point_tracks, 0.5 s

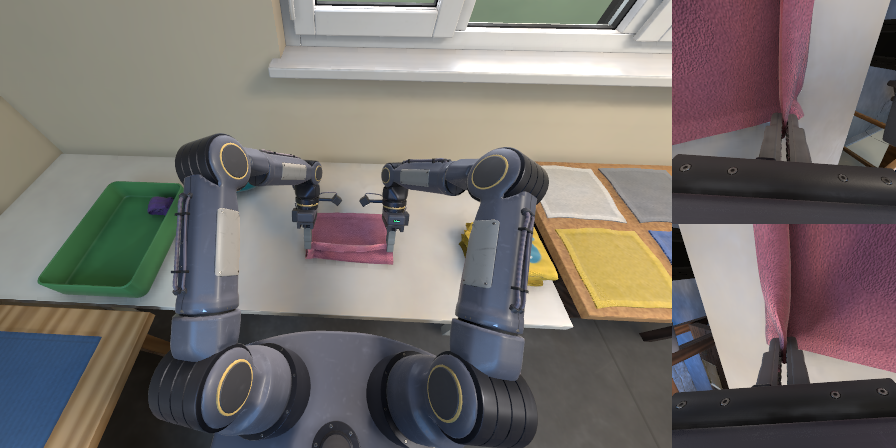R 166 71 794, -2 93 36, 3 -36 93, 5. L -87 63 800, -2 93 36, -3 36 -93, 5. Base. Head 3 55. Camera 728, 0 -57 -82
0: (392.5, 209.1, 0.751)
1: (389.3, 247.9, 0.782)
2: (388.0, 244.3, 0.806)
10: (306.6, 206.4, 0.756)
11: (306.6, 244.9, 0.788)
12: (307.7, 241.4, 0.811)
base: (0.000, 0.000, 0.000)
head: (0.051, 0.960)

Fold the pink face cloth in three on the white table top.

0: (390.9, 209.0, 0.773)
1: (388.2, 247.2, 0.799)
2: (387.2, 244.8, 0.818)
10: (307.4, 206.4, 0.778)
11: (307.2, 244.4, 0.804)
12: (308.1, 242.1, 0.823)
